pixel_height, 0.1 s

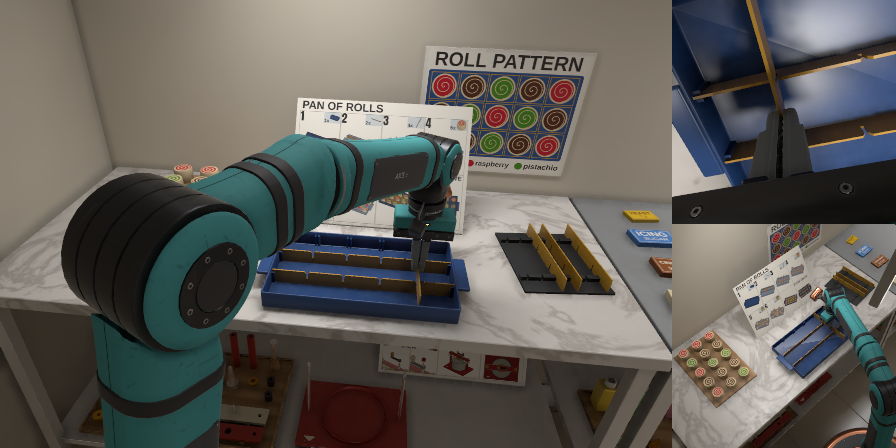R 174 547 753, 0 100 0, -99 0 11, 2. Base. Camera 599, 1 52 85, 100 -2 0

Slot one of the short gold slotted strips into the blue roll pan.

R416265045502500500502 B500500500
